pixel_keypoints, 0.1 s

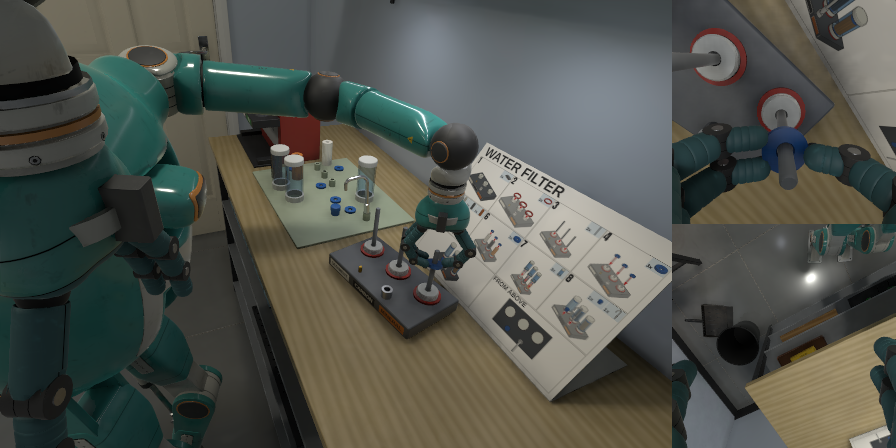R -142 87 255, -5 83 56, 4 -56 83, 126, tips 0 -75 146, 12 74 147, -12 74 147. L 184 77 720, 1 84 55, 96 14 -23, 22, tips 0 22 130, 12 -18 131, -12 -16 130. Base. Camera 571, 5 -83 -56

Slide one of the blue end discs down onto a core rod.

R224461499 L598502532599581529586578525t500494497i500506497m500502499
